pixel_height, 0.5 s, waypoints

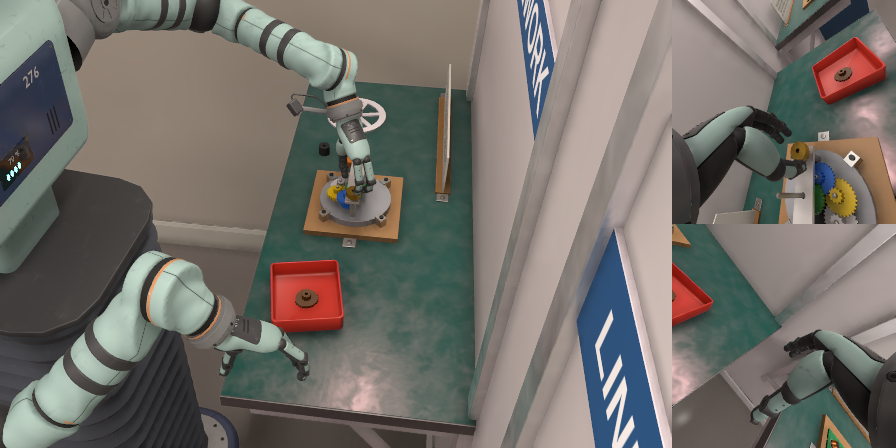R -90 765 513, 0 100 0, 100 0 3, 81, tips 13 -10 103, 18 89 104, 3 90 105. L 37 817 950, 0 100 1, -51 0 86, 37, tips 15 -15 104, 21 -65 105, 4 -65 105. Base. Camera 928, 0 70 72, 100 -1 0

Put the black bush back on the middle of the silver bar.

R262368163500500500500t500500500i500500500 L341142151500488500502t498502500i500500500m501499501 B500499500
